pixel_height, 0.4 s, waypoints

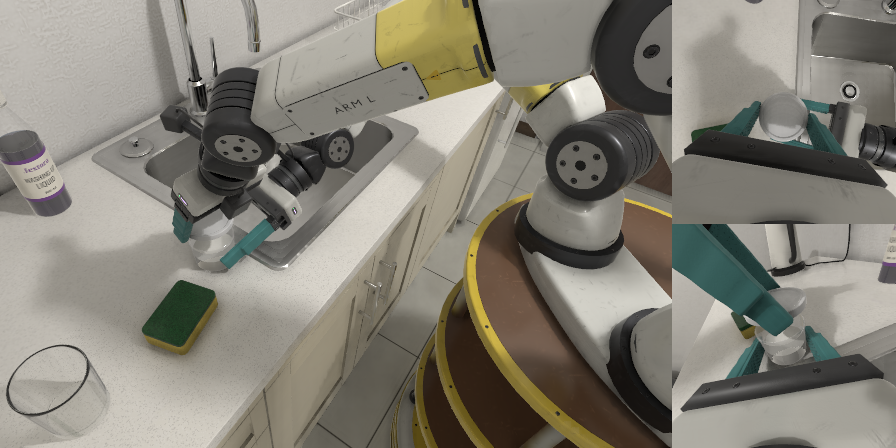R -167 532 456, -68 34 -65, -69 0 72, 69. L -170 466 454, -35 88 32, 67 0 74, 78. Camera 717, 4 72 70, 100 -6 0

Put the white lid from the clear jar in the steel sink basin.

R215244185500500500490 L205209269500500500490
